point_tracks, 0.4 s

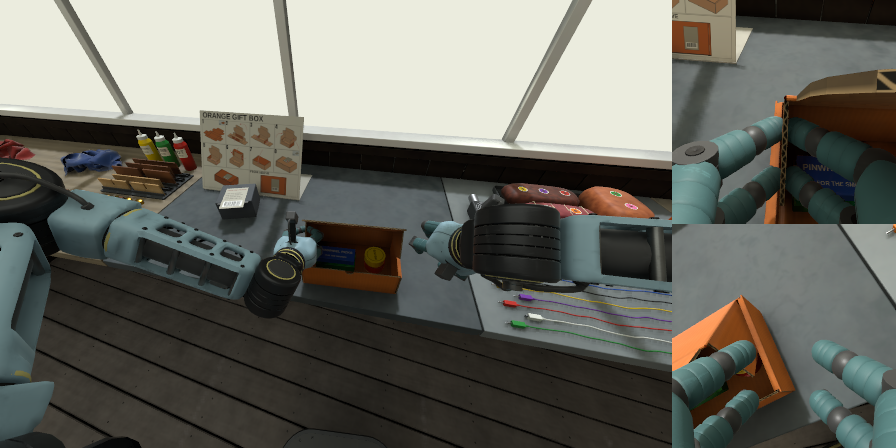R 197 50 437, 10 14 98, 81 57 -17, 34, tips 19 -25 131, 19 25 131, -19 25 131, -19 -25 131. L -72 32 546, 11 -28 95, 99 6 -9, 0, tips 19 7 129, 19 -6 130, -19 -7 130, -19 6 131. Base. Head 6 43. Camera 534, 0 -73 -68
0: (464.5, 246.5, 0.318)
1: (423.9, 240.9, 0.441)
2: (448.2, 257.0, 0.432)
3: (0.019, -0.025, 0.131)
4: (0.019, 0.025, 0.131)
5: (-0.019, 0.025, 0.131)
6: (-0.019, -0.025, 0.131)
10: (291.3, 257.0, 0.432)
11: (309.7, 236.2, 0.545)
12: (301.7, 235.7, 0.547)
13: (0.019, 0.007, 0.129)
14: (0.019, -0.006, 0.130)
15: (-0.019, -0.007, 0.130)
16: (-0.019, 0.006, 0.131)
base: (0.000, 0.000, 0.000)
head: (0.100, 0.749)

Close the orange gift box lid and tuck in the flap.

0: (444.6, 226.4, 0.278)
1: (411.4, 220.8, 0.401)
2: (423.3, 249.0, 0.392)
3: (0.019, -0.024, 0.131)
10: (291.9, 256.4, 0.434)
11: (309.9, 236.7, 0.548)
12: (301.9, 236.1, 0.550)
13: (0.018, -0.009, 0.121)
14: (0.019, 0.023, 0.112)
15: (-0.019, 0.022, 0.109)
16: (-0.019, -0.022, 0.112)
